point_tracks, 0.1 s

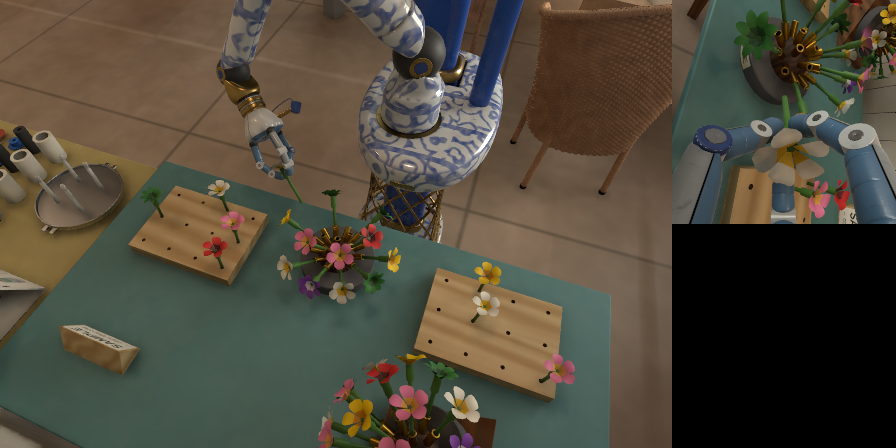R -115 -120 971, 46 89 7, -55 34 -76, 8, tips 0 -9 145, 12 6 145, -12 6 145. Base. Camera 867, -1 -59 -81
0: (260.0, 123.2, 0.963)
1: (288.6, 169.0, 0.981)
2: (280.8, 172.0, 0.961)
3: (0.000, -0.009, 0.145)
4: (0.012, 0.006, 0.145)
5: (-0.012, 0.006, 0.145)
base: (0.000, 0.000, 0.000)

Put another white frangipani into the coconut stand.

0: (272.4, 137.8, 0.977)
1: (300.2, 182.5, 0.986)
2: (294.7, 184.7, 0.971)
3: (0.000, -0.007, 0.144)
4: (0.000, 0.005, 0.140)
5: (0.002, 0.004, 0.138)
